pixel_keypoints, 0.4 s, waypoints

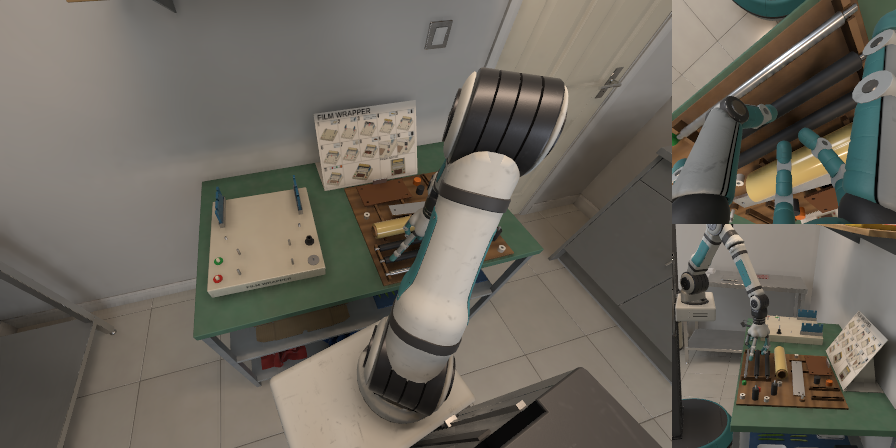R 267 61 901, -3 61 79, -28 -76 58, 35, tips 0 -26 146, 110 -36 132, 15 20 147, -15 21 147, -113 -36 129. Base. Camera 819, 0 -64 -77

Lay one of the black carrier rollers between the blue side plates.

R596495504589542500581518507t500501500i504498496m500500500r500500500l499499500 B500500500
